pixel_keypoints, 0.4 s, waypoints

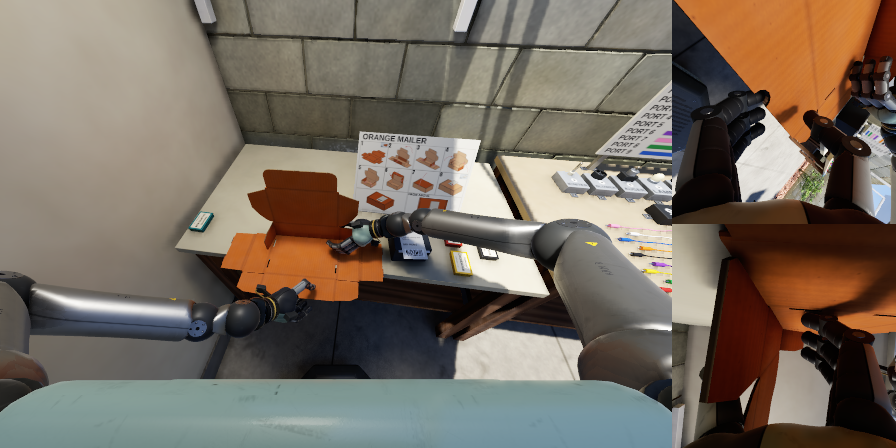R -3 49 796, -83 21 52, -9 87 -49, 40, tips 0 -29 145, 23 28 146, 0 28 147, -23 28 146. L -90 223 693, 50 7 86, 42 -89 -18, 44, tips 0 32 145, 23 -30 146, 0 -29 146, -23 -30 146. Base. Head 0 52. Camera 1495, 0 -62 -78

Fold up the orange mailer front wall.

R529516512500518509499534519t500505499i500518503m500500500r500500500 L443585468476565475466598467t500500500i500500500m500500500r500500500 B500500500
